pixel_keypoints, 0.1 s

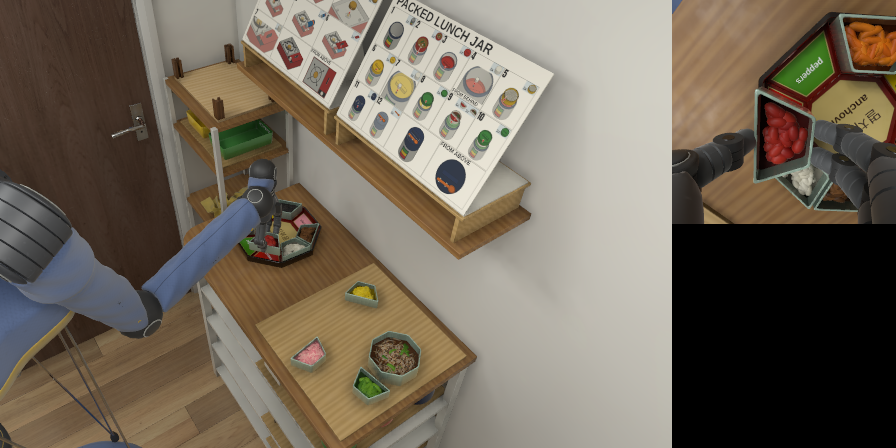R -215 43 1798, -4 72 70, 23 -67 70, 54, tips 0 -39 176, 15 37 178, -15 37 178. Base. Camera 1369, 4 -72 -69

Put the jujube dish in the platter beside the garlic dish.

R429477501428529504434510498t500516496i500485497m500485497 B500500500
